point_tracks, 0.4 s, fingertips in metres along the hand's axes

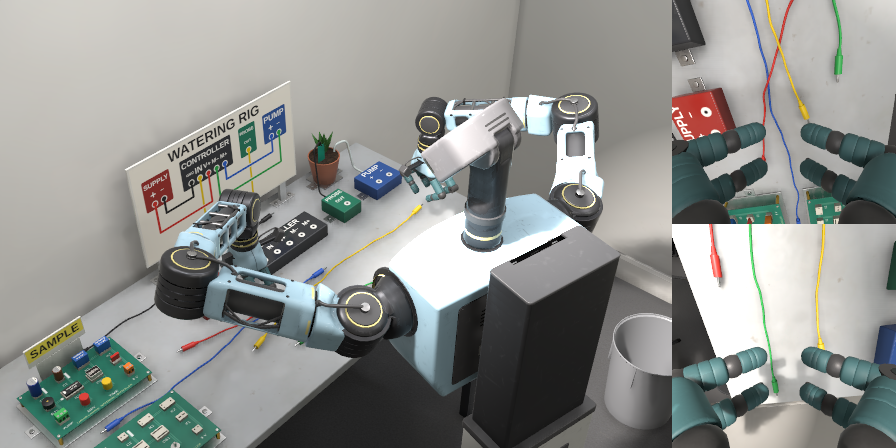R 216 -65 2006, 2 77 64, -65 -47 59, 26, tips 19 -21 109, 19 22 109, -19 22 109, -19 -21 109. L -176 140 1757, 3 78 63, 59 49 -64, 27, tips 19 21 109, 19 -22 110, -19 -22 110, -19 22 110. Base. Camera 1340, -2 -77 -64
0: (429.4, 153.5, 1.929)
1: (433.9, 199.9, 1.992)
2: (419.9, 191.1, 2.020)
3 thumb: (0.019, -0.021, 0.109)
4 index: (0.019, 0.022, 0.109)
5 middle: (-0.019, 0.022, 0.109)
6 ring: (-0.019, -0.021, 0.109)
10: (243.6, 247.0, 1.681)
11: (255.3, 297.5, 1.742)
12: (243.3, 285.2, 1.772)
13 thumb: (0.019, 0.021, 0.109)
14 index: (0.019, -0.022, 0.110)
15 middle: (-0.019, -0.022, 0.110)
16 ring: (-0.019, 0.022, 0.110)
base: (0.000, 0.000, 0.000)

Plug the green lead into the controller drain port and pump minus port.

0: (437.1, 162.0, 1.947)
1: (438.7, 206.8, 2.013)
2: (430.0, 199.9, 2.034)
3 thumb: (0.019, -0.014, 0.106)
4 index: (0.019, 0.013, 0.105)
5 middle: (-0.019, 0.013, 0.105)
6 ring: (-0.019, -0.013, 0.105)
10: (243.1, 256.3, 1.712)
11: (251.4, 303.5, 1.778)
12: (245.3, 294.4, 1.800)
13 thumb: (0.019, 0.016, 0.107)
14 index: (0.019, -0.014, 0.106)
15 middle: (-0.019, -0.014, 0.106)
16 ring: (-0.019, 0.014, 0.106)
